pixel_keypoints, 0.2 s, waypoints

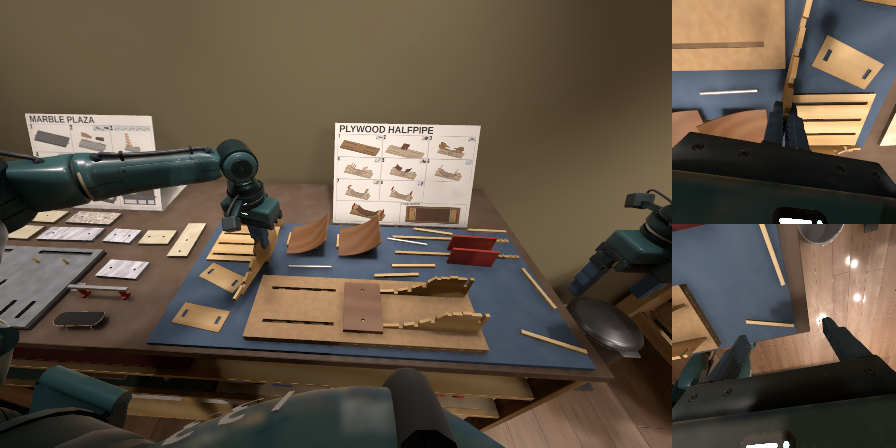R 477 114 431, 1 76 65, 100 2 -4, 96. L -174 42 576, 1 74 67, -95 -20 23, 5. Base. Head 15 41. Camera 1383, 0 -75 -66

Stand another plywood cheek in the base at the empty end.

R829523499 L415473465423535465431535474 B500500500
